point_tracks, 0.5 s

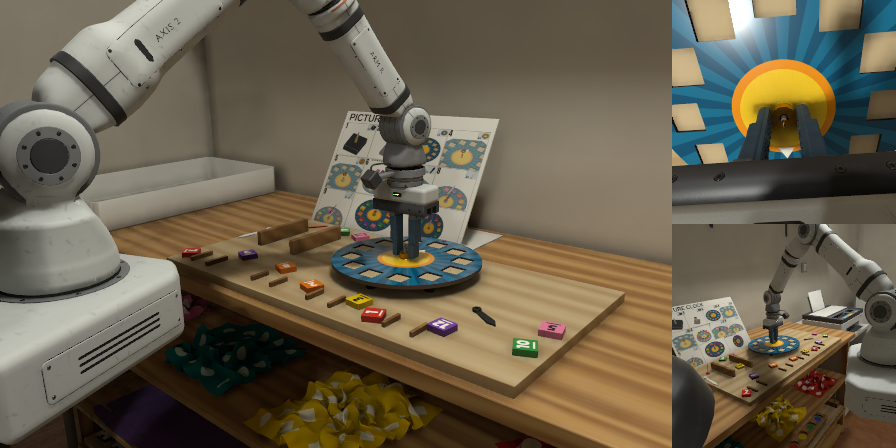R 126 46 1087, 4 96 27, -74 -16 65, 24. Base. Camera 1201, -3 -96 -27
0: (404.3, 183.5, 1.054)
1: (414.7, 250.8, 1.073)
2: (394.9, 246.3, 1.101)
base: (0.000, 0.000, 0.000)

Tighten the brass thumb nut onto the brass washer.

0: (404.4, 183.5, 1.054)
1: (418.4, 246.9, 1.093)
2: (390.9, 249.9, 1.082)
